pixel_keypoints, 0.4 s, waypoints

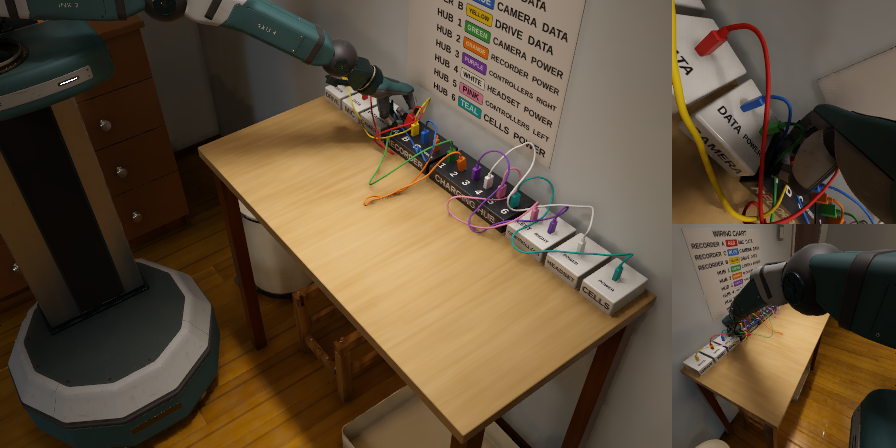R 153 -218 1484, 29 85 45, 84 -45 31, 0, tips 17 41 106, 19 51 107, 6 43 74. Base. Camera 897, -5 -73 -68

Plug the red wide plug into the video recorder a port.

R552273495560353494571345496t501487500i498516500 B500500500
